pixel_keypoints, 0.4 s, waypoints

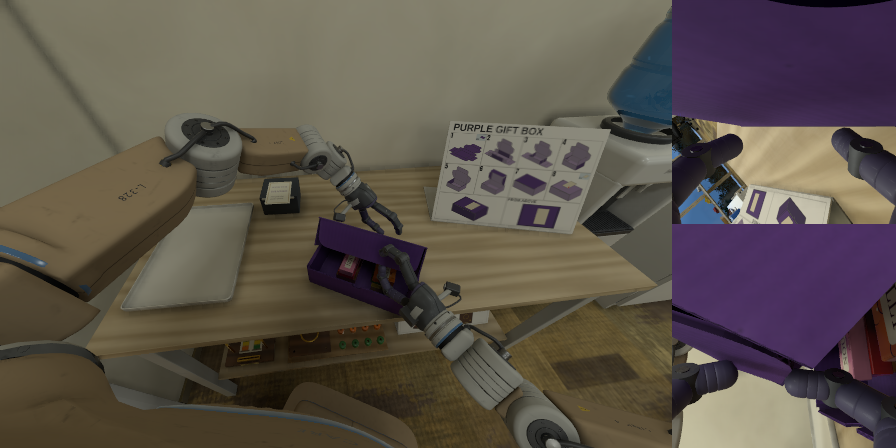R 91 81 473, -53 -57 63, -1 75 66, 28, tips 0 -37 133, 0 8 127. L 138 18 583, 67 70 26, -39 4 92, 59, tips 0 40 145, 0 -35 144. Base. Head 19 45. Camera 518, 0 -70 -71

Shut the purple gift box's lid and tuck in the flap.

R586621463542552521539576487t500510495i500504501 L523460490542509507562513492t500502498i500493500 B500500500 E499500
